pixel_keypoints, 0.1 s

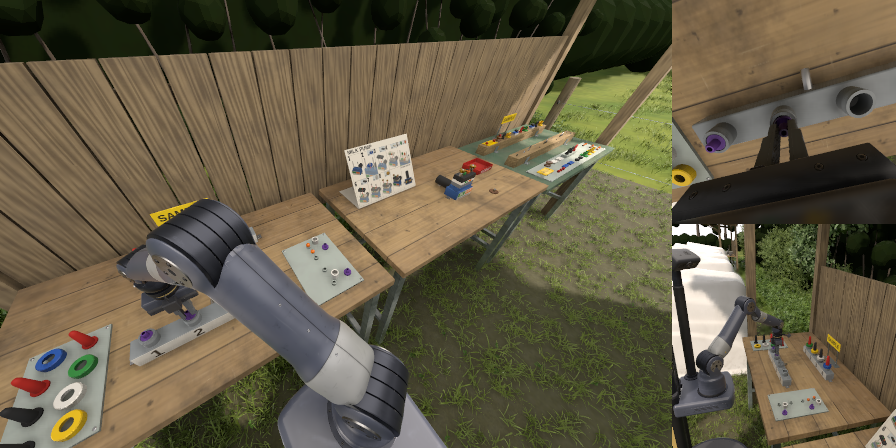R -433 256 652, 0 74 67, 84 -36 40, 14. Base. Camera 1578, 0 -74 -67

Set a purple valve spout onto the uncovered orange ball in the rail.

R331597503347633505357627500 B500500500
